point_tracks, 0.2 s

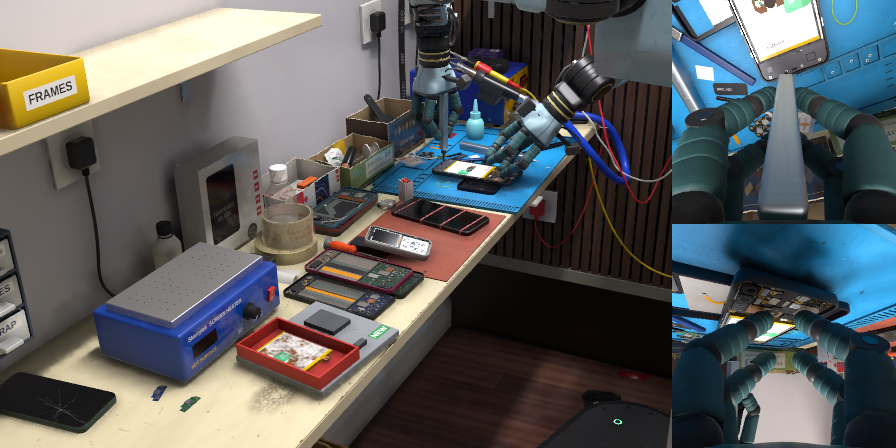R 308 -116 1647, -67 65 36, -8 42 -90, 14, tips 18 -15 131, 19 15 131, -19 15 131, -19 -14 131. L 198 -186 1721, 8 90 44, -80 32 -51, 7, tips 18 13 131, 19 -11 131, -19 -5 130, -19 6 130. Base. Camera 645, -5 -91 -42
0: (546.2, 117.5, 1.604)
1: (497.4, 158.3, 1.662)
2: (499.0, 164.7, 1.632)
3: (0.018, -0.015, 0.131)
4: (0.019, 0.015, 0.131)
5: (-0.019, 0.015, 0.131)
6: (-0.019, -0.014, 0.131)
10: (433.8, 69.9, 1.669)
11: (430.4, 130.8, 1.714)
12: (440.5, 127.2, 1.728)
13: (0.018, 0.013, 0.131)
14: (0.019, -0.011, 0.131)
15: (-0.019, -0.005, 0.130)
16: (-0.019, 0.006, 0.130)
base: (0.000, 0.000, 0.000)

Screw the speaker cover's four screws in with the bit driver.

0: (545.7, 120.6, 1.607)
1: (497.1, 160.8, 1.669)
2: (498.9, 168.4, 1.633)
3: (0.019, -0.016, 0.132)
4: (0.019, 0.019, 0.132)
6: (-0.019, -0.015, 0.131)
10: (433.8, 74.1, 1.672)
11: (431.8, 134.4, 1.719)
12: (438.9, 131.6, 1.730)
13: (0.018, -0.003, 0.125)
14: (0.020, 0.015, 0.116)
15: (-0.019, 0.015, 0.118)
16: (-0.019, -0.016, 0.118)
